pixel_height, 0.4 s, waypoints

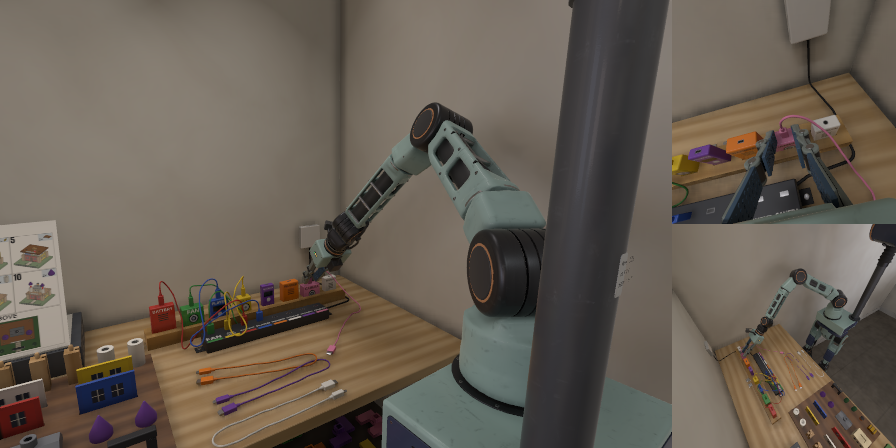R -74 420 1133, -38 70 60, 84 1 54, 28. Camera 518, 0 22 98, 100 0 0

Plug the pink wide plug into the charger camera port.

R320265156457521492500
